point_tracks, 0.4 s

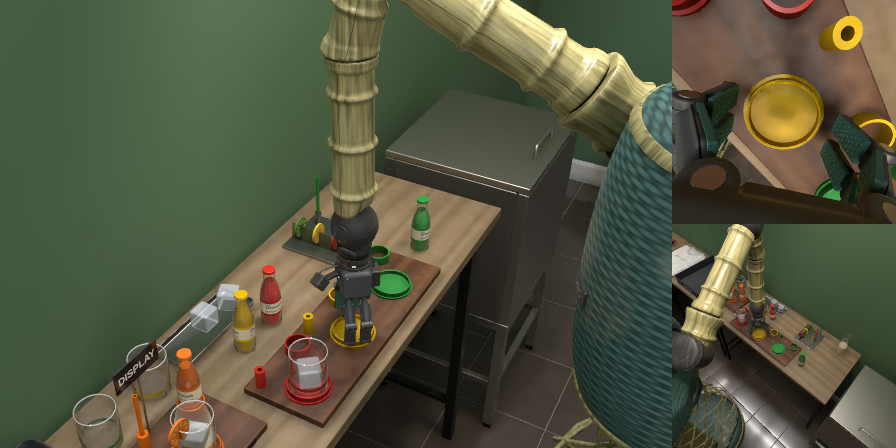R 32 190 1586, 0 82 57, -17 -56 81, 96. Base. Camera 1946, 0 -82 -57
0: (352.4, 272.1, 1.517)
1: (357.1, 340.4, 1.539)
2: (346.0, 301.3, 1.632)
base: (0.000, 0.000, 0.000)

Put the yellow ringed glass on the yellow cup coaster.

0: (338.0, 241.4, 1.464)
1: (342.4, 312.0, 1.487)
2: (332.6, 274.5, 1.577)
